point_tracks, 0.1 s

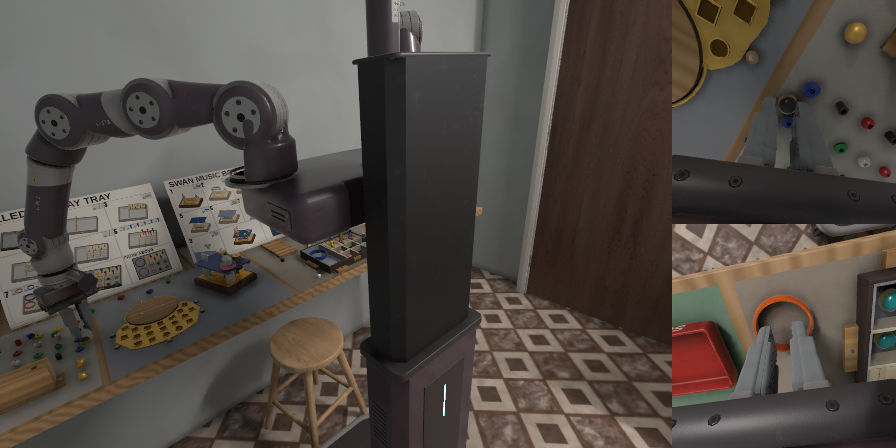R 184 21 1176, 8 93 37, -78 29 -56, 17. L -579 238 779, 9 93 36, -51 35 -78, 18. Base. Camera 497, -7 -93 -36
0: (387.5, 195.9, 1.131)
1: (391.9, 227.5, 1.186)
2: (384.4, 230.7, 1.165)
10: (61.8, 281.5, 0.735)
11: (72.3, 331.9, 0.764)
12: (90.3, 322.2, 0.794)
base: (0.000, 0.000, 0.000)

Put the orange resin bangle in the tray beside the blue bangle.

0: (387.9, 195.9, 1.132)
1: (392.1, 227.5, 1.187)
2: (384.7, 230.7, 1.166)
10: (62.1, 281.4, 0.736)
11: (72.7, 331.8, 0.764)
12: (90.7, 322.1, 0.794)
